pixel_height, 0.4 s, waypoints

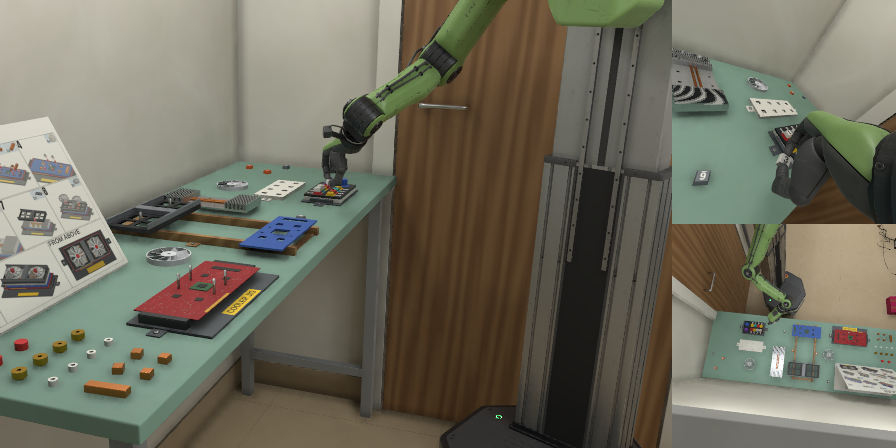R -1 384 1643, -8 99 10, -36 -12 93, 5, tips 18 32 107, 18 60 108, 6 43 64, -10 42 56. Base. Camera 454, 1 28 96, 100 -3 0

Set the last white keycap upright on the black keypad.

R330181078501499501495t500506497i501493497m500501499r500502499 B500500500
